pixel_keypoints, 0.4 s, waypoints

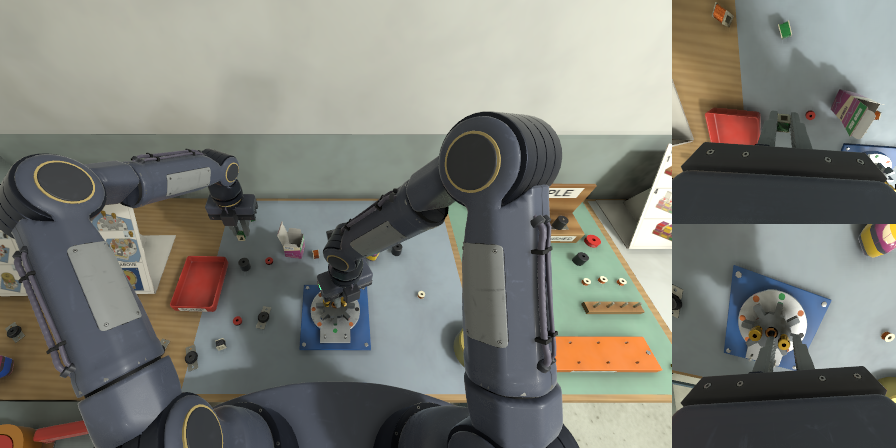R 19 178 765, 0 61 79, 92 -31 24, 25. L -252 18 859, -1 62 79, 100 1 0, 18. Base. Head 0 52. Camera 1591, 0 -61 -79

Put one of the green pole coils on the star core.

R508575501504623490509598511 L394463500410509500400509500 B500500500
